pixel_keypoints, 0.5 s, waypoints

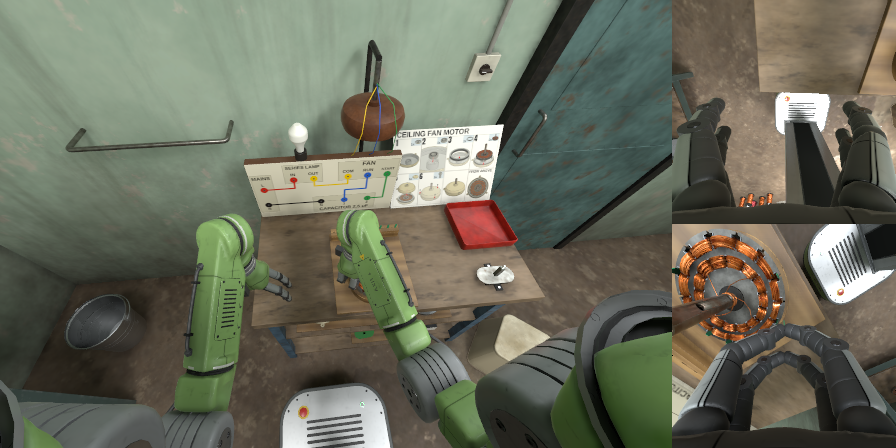R 47 158 766, 0 59 81, -48 71 -52, 0, tips 18 -4 146, 18 6 146, -18 4 146, -18 -5 145. L -196 178 665, 0 60 80, 99 -9 6, 126, tips 18 74 147, 18 -74 147, -18 -74 147, -18 74 147. Base. Camera 826, 0 -60 -80

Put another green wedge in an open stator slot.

R525558514523582511520590512t500526483i500463473m500464473r500536473 L410571501 B500500500
